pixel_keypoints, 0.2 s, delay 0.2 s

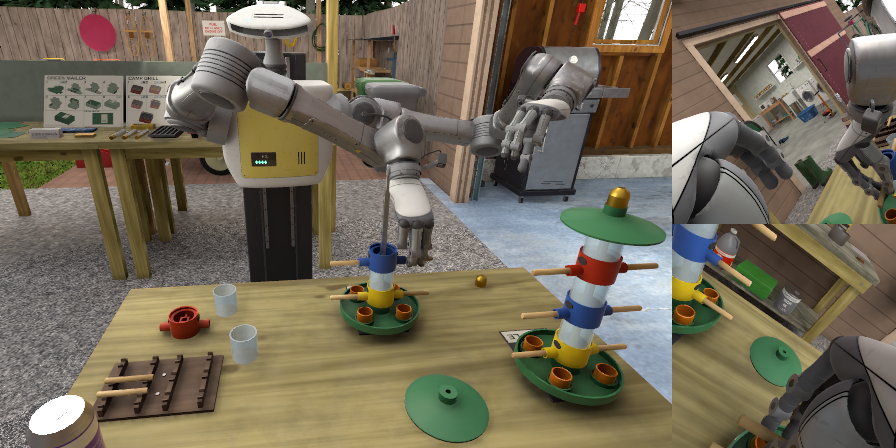R 151 63 776, 0 91 41, 7 41 -91, 5, tips 16 38 134, 27 59 136, 5 60 136, -12 47 60. L 352 -128 787, -35 94 2, 58 20 79, 66, tips 12 -10 134, 25 -92 136, 7 -92 135, -11 -44 72. Base. Camera 513, 1 -91 -41

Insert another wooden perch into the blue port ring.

R582460500575542503580553496t500496500i502505500m499505500r500499500 L700315500683412503673389497t500500500i500500500m500500500r500500499 B500500500
